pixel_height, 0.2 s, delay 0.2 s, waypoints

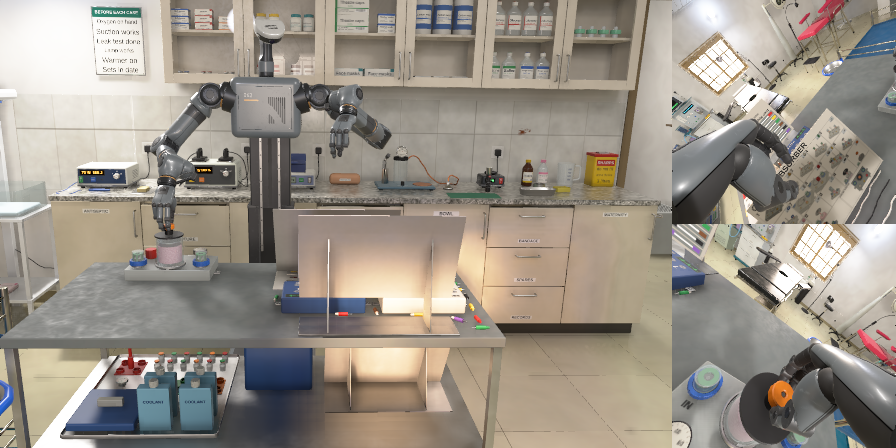R -570 472 1874, 1 100 0, -4 0 -100, 28, tips 17 25 123, 26 71 125, 6 68 125, -13 41 59. L 11 224 1943, 0 100 -1, 27 0 96, 12, tips 17 -27 123, 25 -66 125, 6 -44 75, -13 -40 67. Base. Camera 656, 0 24 97, 100 -2 0

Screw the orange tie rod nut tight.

R167224184500591500485t502512497i499494499m500493498r500501498 L337152432500500500499t499499500i500500500m500500500r500500499 B500500500
